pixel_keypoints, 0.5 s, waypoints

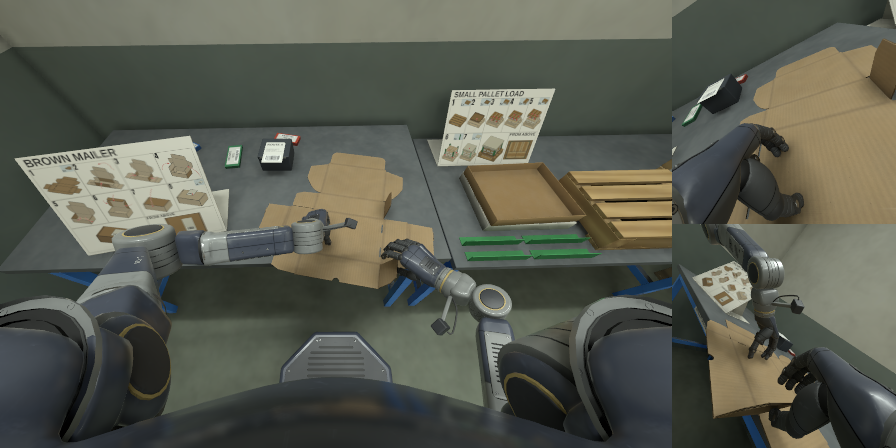R 153 106 622, -40 10 91, -58 -80 -17, 33, tips 14 22 124, 21 70 125, 4 70 125, -12 71 122, -28 72 109. L -29 26 733, 19 48 86, 16 85 -50, 60, tips 15 -11 124, 24 -85 125, 6 -86 126, -9 -40 66, -21 -39 59. Base. Head 0 57. Camera 649, 0 -54 -84

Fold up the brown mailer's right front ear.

R550555549529560539520543542t501503500i500500500m500500500r500500500l500501500 L480486515491532511487496516t494504500i500499500m500495501r500500500l500500500 B500500500
